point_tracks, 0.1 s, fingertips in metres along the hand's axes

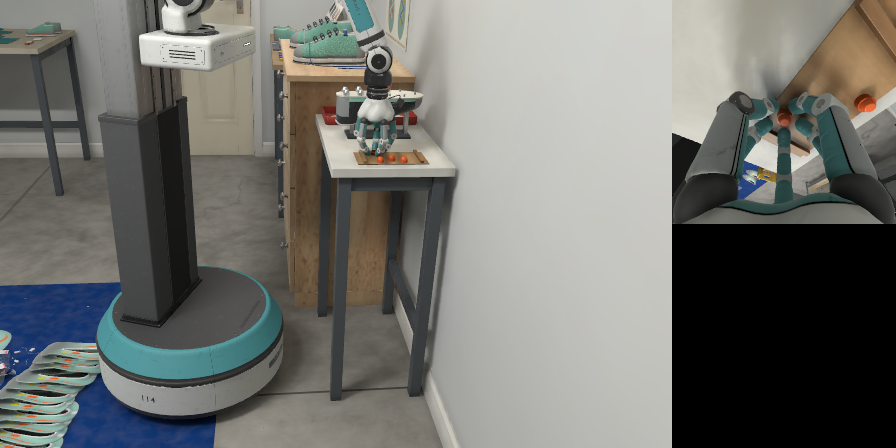R 108 -213 1703, -3 90 43, -19 42 -89, 30, tips 0 -23 147, 22 -7 147, 14 19 147, -13 19 146, -22 -7 146. Camera 1379, 3 -90 -43
0: (375.5, 106.6, 1.651)
1: (374.1, 145.4, 1.725)
2: (371.7, 150.9, 1.681)
3 thumb: (0.000, -0.023, 0.147)
4 index: (0.022, -0.007, 0.147)
5 middle: (0.014, 0.019, 0.147)
6 ring: (-0.013, 0.019, 0.146)
7 little: (-0.022, -0.007, 0.146)

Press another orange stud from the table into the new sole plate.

0: (375.5, 107.4, 1.652)
1: (373.9, 146.6, 1.723)
2: (372.0, 151.3, 1.685)
3 thumb: (0.000, -0.018, 0.147)
4 index: (0.017, -0.006, 0.147)
5 middle: (0.011, 0.015, 0.147)
6 ring: (-0.011, 0.015, 0.146)
7 little: (-0.018, -0.005, 0.146)
